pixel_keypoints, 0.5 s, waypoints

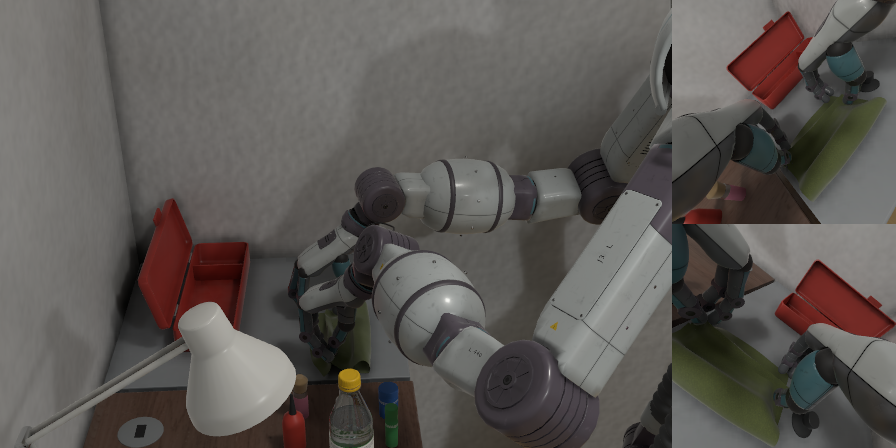R -22 162 1871, 4 88 47, -99 9 -8, 28, tips 21 34 153, 29 81 155, 5 82 154. L -10 219 1708, 4 89 46, 92 15 -35, 0, tips 24 -58 151, 30 -76 153, 6 -55 152. Base. Camera 1043, -4 -88 -47

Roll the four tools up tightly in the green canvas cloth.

R486547501500625501479628502t500503500i500498500m501497500 L491598500501686500487682501t500479490i499511497m501505497 B500500500
